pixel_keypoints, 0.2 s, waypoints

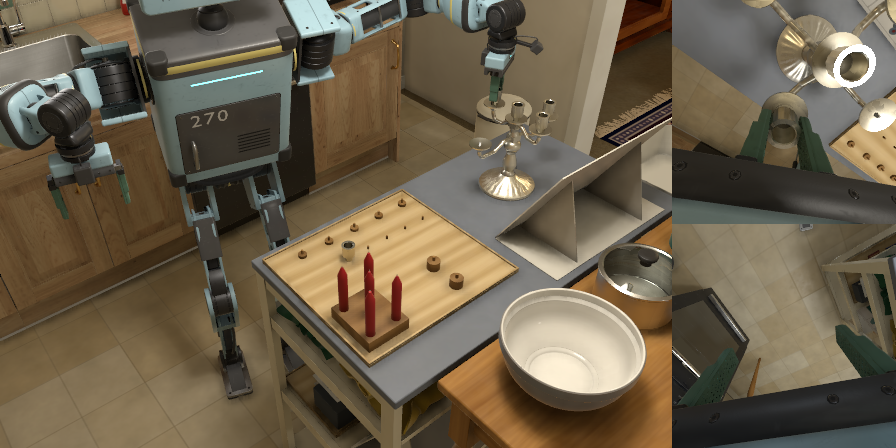R -483 -40 1330, 4 78 63, 93 -26 26, 110. L 415 -339 1716, 4 78 63, -45 57 -68, 29. Base. Camera 1077, -4 -78 -63

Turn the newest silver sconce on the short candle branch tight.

R244394500 L663240500655307506659303494 B500500500
